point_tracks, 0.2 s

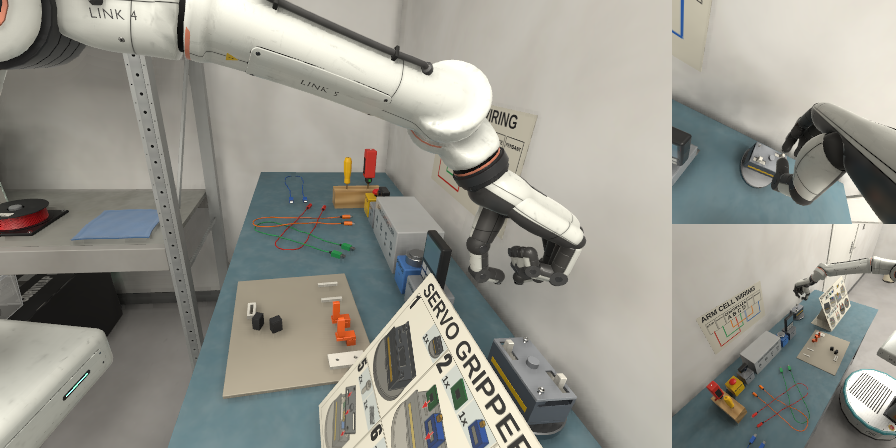R 263 93 506, 1 91 41, 100 1 -4, 2, tips 25 49 155, 25 85 157, 9 61 105, -14 57 94, -31 55 85. Base. Camera 518, 4 -90 -44
0: (524.9, 211.3, 0.456)
1: (499.3, 283.8, 0.506)
2: (514.2, 284.0, 0.505)
3: (0.025, 0.049, 0.155)
4: (0.025, 0.085, 0.157)
5: (0.009, 0.061, 0.105)
6: (-0.014, 0.057, 0.094)
7: (-0.031, 0.055, 0.085)
base: (0.000, 0.000, 0.000)

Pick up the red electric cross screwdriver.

0: (517.6, 185.7, 0.456)
1: (486.8, 256.1, 0.516)
2: (500.4, 256.0, 0.518)
4: (0.026, 0.084, 0.157)
5: (0.008, 0.062, 0.105)
7: (-0.030, 0.055, 0.085)
